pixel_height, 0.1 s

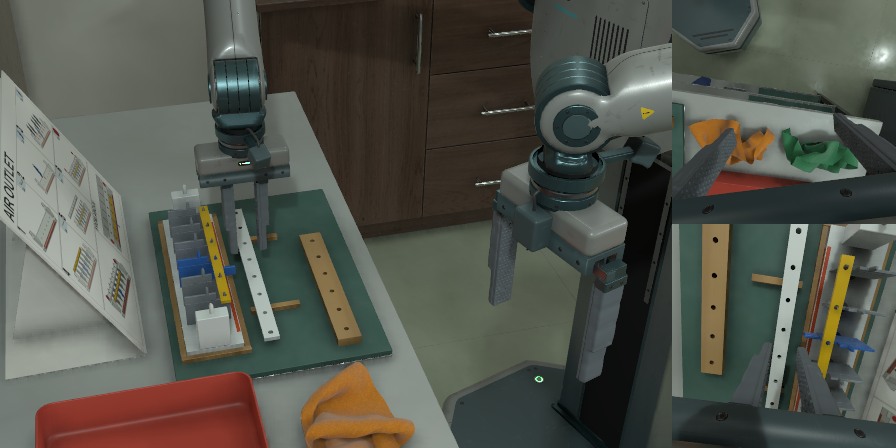R -137 879 1225, 0 100 0, -97 0 -24, 32. L 210 680 793, 0 100 0, 52 0 -86, 128. Base. Camera 958, 0 57 82, 100 0 0

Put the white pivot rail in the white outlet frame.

R249248064500500500500 L542327278500500500500 B500500500
